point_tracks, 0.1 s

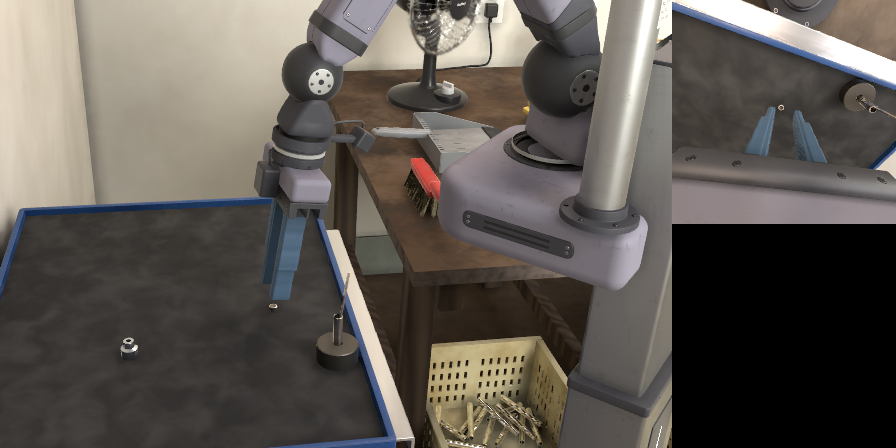R -76 74 1132, -18 90 39, 33 43 -84, 30. Camera 634, 3 -89 -46
0: (290.3, 194.5, 1.085)
1: (269.9, 271.7, 1.153)
2: (280.7, 290.7, 1.111)

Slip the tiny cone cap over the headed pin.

0: (289.9, 203.2, 1.090)
1: (268.5, 277.9, 1.159)
2: (275.5, 297.9, 1.116)
